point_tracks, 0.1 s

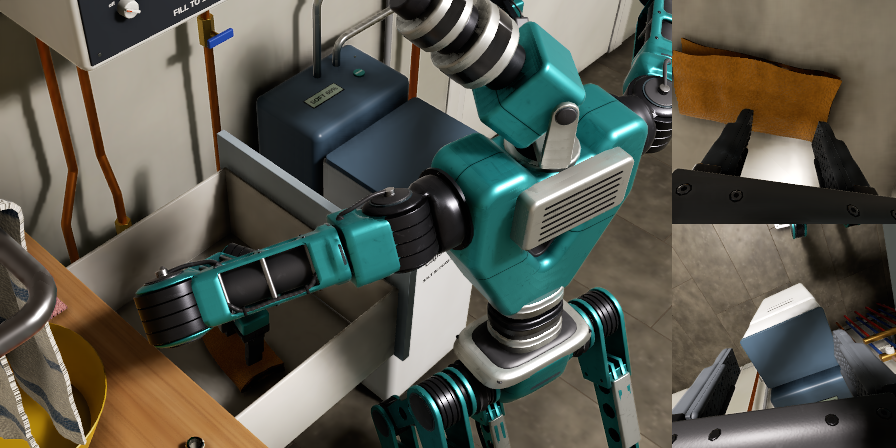R 258 -277 1723, -1 71 71, -84 38 -38, 94. L -158 202 1699, -5 66 75, 56 64 -53, 60. Camera 2041, 0 -71 -71
0: (492.0, 3.3, 1.638)
1: (509.4, 52.8, 1.745)
2: (457.7, 73.6, 1.701)
10: (240.7, 299.3, 1.609)
11: (254.3, 358.2, 1.678)
12: (230.6, 325.0, 1.720)

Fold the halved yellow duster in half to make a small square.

0: (491.8, 3.3, 1.638)
1: (509.2, 52.8, 1.745)
2: (457.5, 73.7, 1.702)
10: (245.4, 319.6, 1.600)
11: (257.1, 375.9, 1.673)
12: (234.6, 343.1, 1.712)
